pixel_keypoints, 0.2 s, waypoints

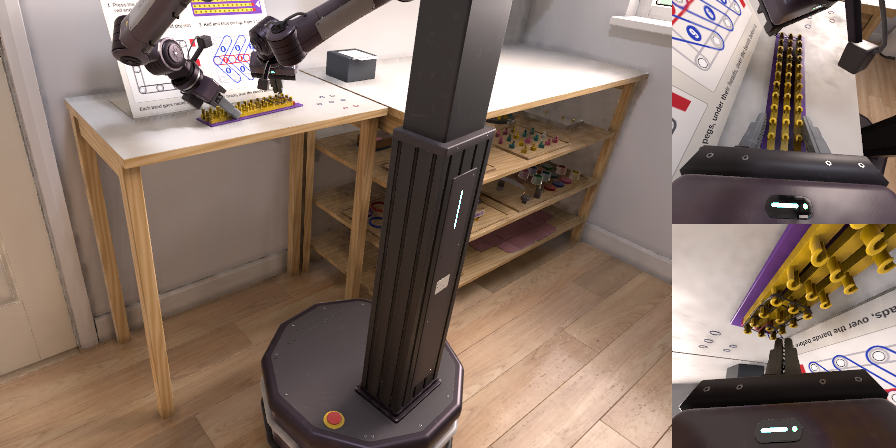R -154 -361 1335, 0 31 95, -100 -8 3, 2. L -260 -275 1211, 47 34 81, 71 40 -58, 50. Base. Camera 1216, 7 -86 -51

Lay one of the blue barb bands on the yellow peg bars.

R438254501449296501438296501 L358293503402344500384331504 B500500500
